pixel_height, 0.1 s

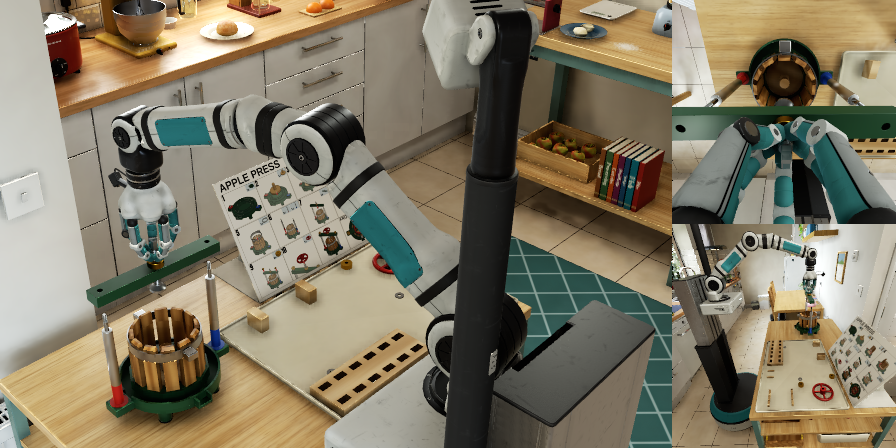R -345 906 1391, 0 100 0, 99 0 -15, 9, tips 0 -10 145, 10 -3 146, 8 11 146, -8 11 146, -11 -3 146. Base. Camera 1251, 0 52 85, 100 0 0

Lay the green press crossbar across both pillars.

R152249346500500500510t500519487i470514474m477473472r523473472l531512474 B500500500
